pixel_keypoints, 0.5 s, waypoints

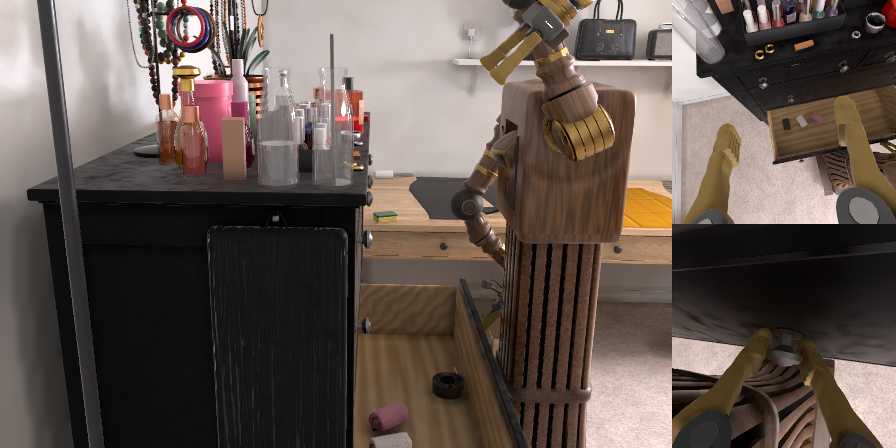R 416 315 1918, -72 69 -8, 5 17 98, 28. L 270 -266 1114, -67 66 34, 6 -40 91, 100. Camera 926, 0 -96 -28

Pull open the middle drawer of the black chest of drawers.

R671604501646648489641645519 L712186501652257500663276500
